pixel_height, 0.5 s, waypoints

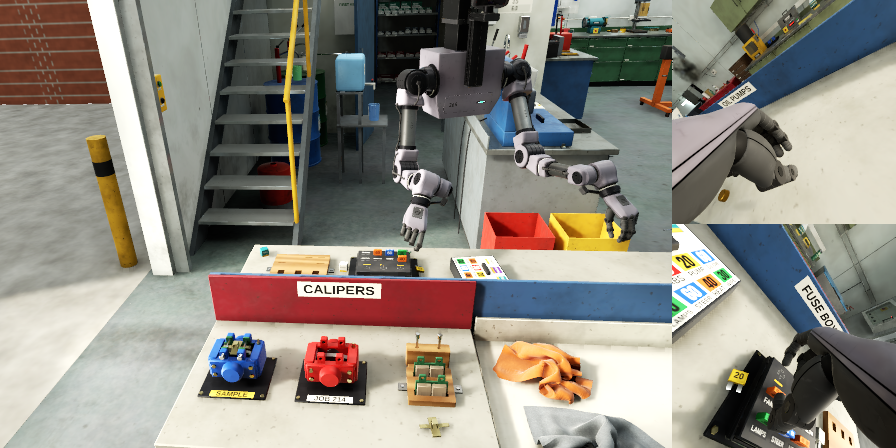R 232 787 1389, -26 96 4, -14 0 -99, 24, tips 15 20 108, 23 73 110, 5 44 74, -11 40 66, -27 38 59. L 910 770 1388, 5 99 -10, -33 11 94, 20, tips 15 -29 124, 22 -65 125, 5 -64 125, -11 -40 66, -27 -38 59. Base. Camera 884, -1 45 89, 100 3 0

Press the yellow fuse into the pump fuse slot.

R411245097500500500500t500501500i500500500m500500500r500500500l500500500 L615235114500500500501t500500500i500500500m500500500r500500500l500500500 B504512508
